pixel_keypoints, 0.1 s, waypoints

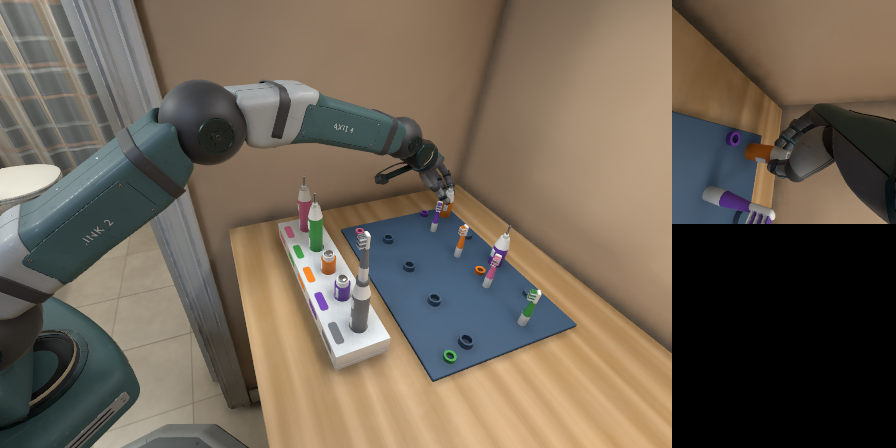R 260 -69 790, 56 74 37, 31 -60 74, 19, tips 15 28 124, 21 62 126, 4 62 125. Base. Camera 485, 2 -79 -61

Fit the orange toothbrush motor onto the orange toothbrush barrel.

R588391498608459507609451493t501507498i499493498m500499500 B500500500
